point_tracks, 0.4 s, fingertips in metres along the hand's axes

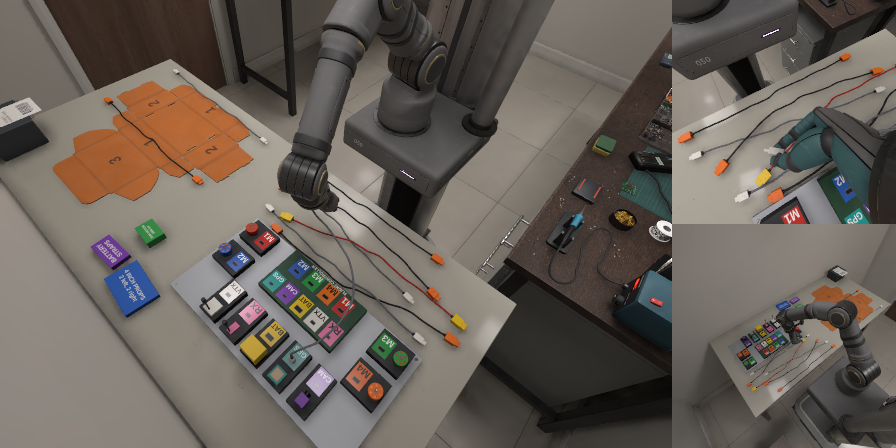R -53 -56 759, -48 -8 87, 78 41 47, 0, tips 9 28 105, 14 44 106, 6 37 56. Base. Camera 696, 5 -57 -82
0: (337.4, 198.0, 0.654)
1: (306.6, 195.0, 0.754)
2: (314.1, 199.1, 0.763)
3 thumb: (0.009, 0.028, 0.105)
4 index: (0.014, 0.044, 0.106)
5 middle: (0.006, 0.037, 0.056)
base: (0.000, 0.000, 0.000)

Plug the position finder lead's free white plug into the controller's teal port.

0: (325.5, 199.6, 0.686)
1: (304.5, 197.7, 0.795)
2: (313.0, 197.4, 0.802)
3 thumb: (0.013, 0.038, 0.103)
4 index: (0.015, 0.036, 0.103)
